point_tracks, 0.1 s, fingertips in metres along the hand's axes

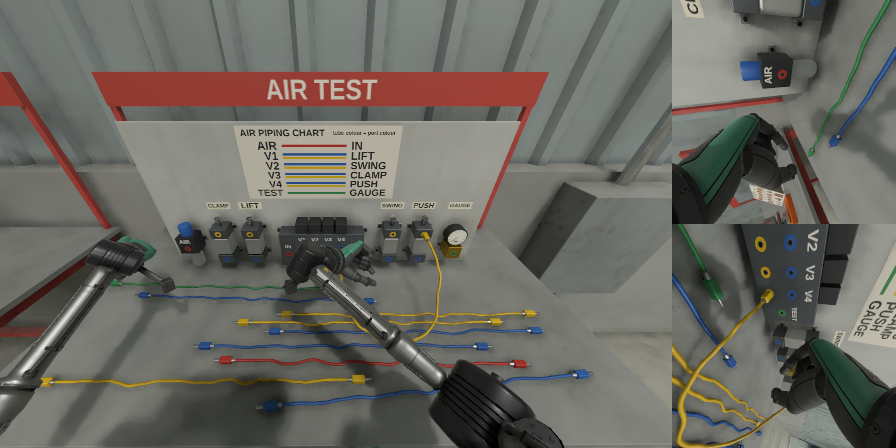R 90 133 576, 77 56 29, 7 -53 84, 12, tips 15 28 124, 16 66 125, 6 44 74, -10 41 66, -21 39 60. L -548 122 588, -76 54 37, -3 54 -84, 13, tips 15 -27 125, 16 -67 125, 7 -43 74, -10 -41 66, -21 -39 60. Base. Head 0 30. Camera 1394, 0 -84 -55
0: (333.8, 250.3, 0.540)
1: (370.4, 279.7, 0.562)
2: (369.6, 270.4, 0.589)
3 thumb: (0.015, 0.028, 0.124)
4 index: (0.016, 0.066, 0.125)
5 middle: (0.006, 0.044, 0.074)
6 ring: (-0.010, 0.041, 0.066)
7 little: (-0.021, 0.039, 0.060)
10: (146.9, 246.8, 0.544)
11: (121.0, 274.1, 0.574)
12: (131.2, 265.1, 0.602)
13 thumb: (0.015, -0.027, 0.125)
14 index: (0.016, -0.067, 0.125)
15 middle: (0.007, -0.043, 0.074)
16 ring: (-0.010, -0.041, 0.066)
17 little: (-0.021, -0.039, 0.060)
base: (0.000, 0.000, 0.000)
head: (-0.002, 0.520)

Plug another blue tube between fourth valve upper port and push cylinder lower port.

0: (334.4, 256.5, 0.560)
1: (369.4, 284.7, 0.583)
2: (368.7, 275.5, 0.610)
4 index: (0.015, 0.065, 0.125)
6 ring: (-0.010, 0.041, 0.065)
10: (155.8, 252.4, 0.570)
11: (130.9, 278.0, 0.601)
12: (140.2, 269.2, 0.628)
14 index: (0.016, -0.066, 0.124)
15 middle: (0.006, -0.043, 0.073)
17 little: (-0.021, -0.039, 0.059)
head: (0.001, 0.518)
